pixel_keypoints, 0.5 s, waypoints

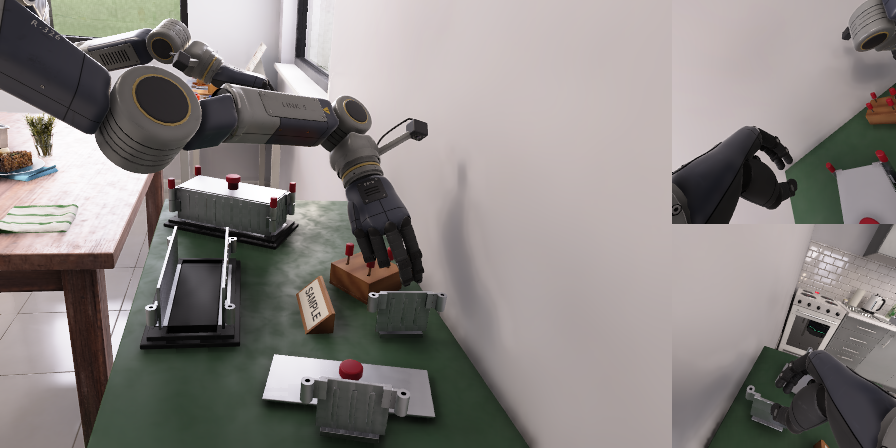R 99 64 708, 30 92 26, 11 24 -96, 21, tips 15 29 125, 23 65 126, 6 64 125, -10 40 66, -22 39 59. L -146 -199 1035, 31 87 39, -95 32 4, 20, tips 15 -29 125, 24 -64 126, 7 -64 126, -10 -40 66, -21 -39 60. Base. Camera 426, 8 -92 -38

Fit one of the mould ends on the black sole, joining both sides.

R545465506565575509572593504t500499500i500500500m500500500r500500500l501500500 L405266498421356498436349499t500500500i500500500m500500500r500500500l500500500 B500500500
